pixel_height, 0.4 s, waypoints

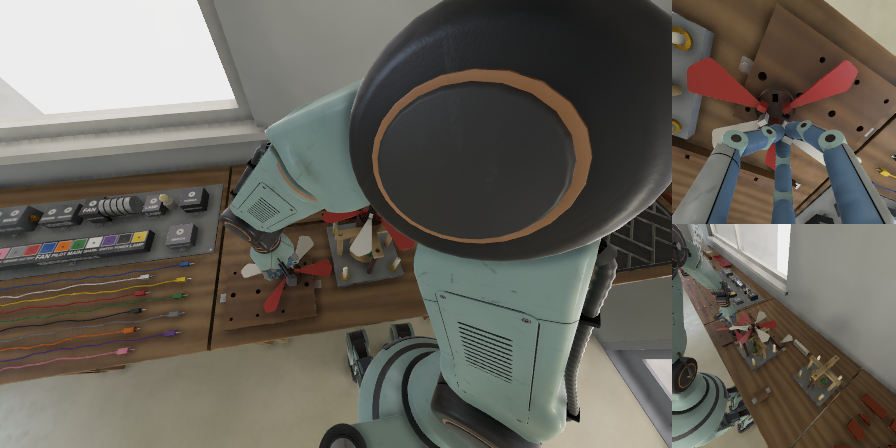R -146 570 208, -1 100 0, -99 -1 -12, 3, tips 0 -8 145, 10 4 146, -9 4 146. Base. Camera 671, 0 86 51, 100 0 0

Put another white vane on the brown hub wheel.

R281268082499499498497t500503499i487497493m515498493
